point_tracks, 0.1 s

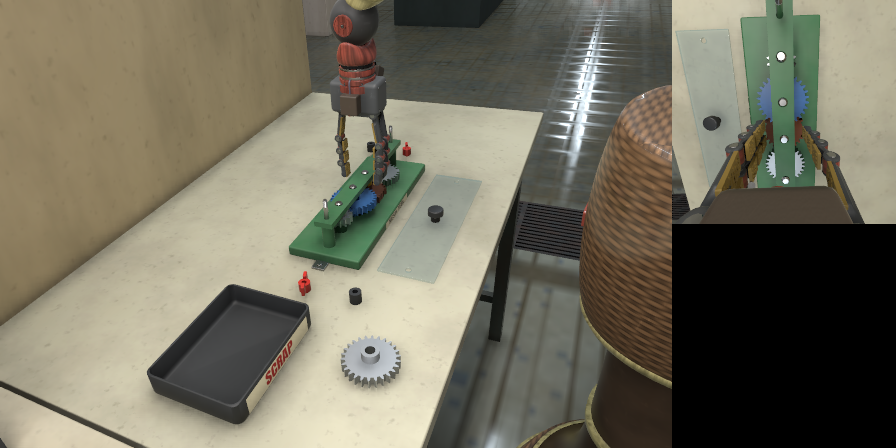R 52 -108 1029, 8 83 55, -91 -17 39, 59. Base. Camera 571, -8 -83 -55
0: (358.4, 109.2, 0.963)
1: (380.6, 170.4, 1.014)
2: (343.1, 165.0, 1.044)
base: (0.000, 0.000, 0.000)

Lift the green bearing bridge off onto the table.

0: (358.4, 109.0, 0.962)
1: (372.5, 169.1, 1.020)
2: (350.9, 165.9, 1.037)
